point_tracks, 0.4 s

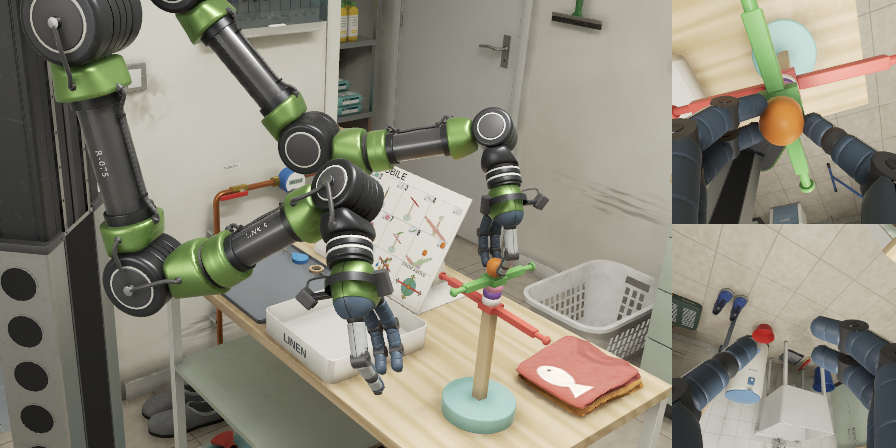R 59 189 1037, 30 93 20, 31 -29 90, 38, tips 0 -28 145, 12 27 147, -12 27 146. L 290 71 1453, -3 91 41, 23 41 -88, 24, tips 0 21 144, 12 -20 146, -12 -21 146. Base. Camera 964, 3 -92 -40
0: (353.8, 284.4, 1.013)
1: (374.8, 380.9, 1.010)
2: (386.8, 360.2, 1.063)
3: (0.000, -0.028, 0.145)
4: (0.012, 0.027, 0.147)
5: (-0.012, 0.027, 0.146)
10: (503.8, 200.9, 1.404)
11: (501.0, 267.9, 1.434)
12: (490.9, 256.9, 1.473)
13: (0.000, 0.021, 0.144)
14: (0.012, -0.020, 0.146)
15: (-0.012, -0.021, 0.146)
base: (0.000, 0.000, 0.000)

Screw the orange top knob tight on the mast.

0: (353.8, 284.5, 1.013)
1: (374.8, 381.0, 1.010)
2: (386.7, 360.3, 1.063)
4: (0.012, 0.027, 0.146)
10: (503.5, 200.3, 1.404)
11: (491.3, 264.9, 1.441)
12: (499.7, 259.7, 1.462)
13: (0.000, 0.014, 0.142)
14: (0.012, -0.015, 0.145)
15: (-0.012, -0.015, 0.144)
